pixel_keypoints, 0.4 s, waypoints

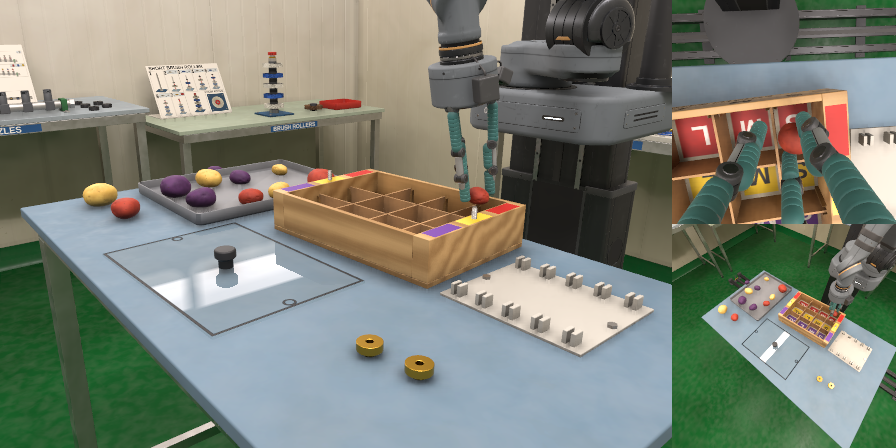R 219 -59 939, 17 92 35, 97 -8 -24, 36. Base. Camera 336, 0 -95 -32

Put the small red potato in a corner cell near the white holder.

R628340502628450497641449507 B500500500
